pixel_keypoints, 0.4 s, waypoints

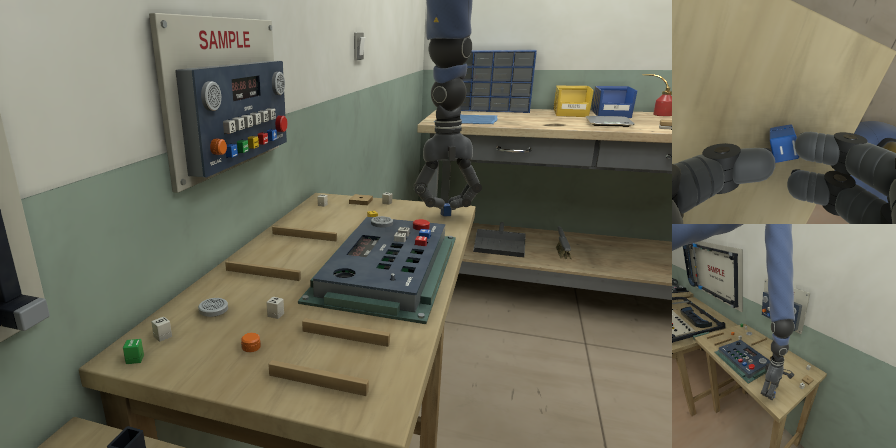R 264 -40 1205, 6 94 32, 100 -6 -3, 11, tips 0 -18 158, 15 17 161, -15 14 159. Base. Camera 404, -2 -94 -34

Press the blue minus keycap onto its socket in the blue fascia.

R609368454604447455613446455t500502498i500497498m500500500 B500500500
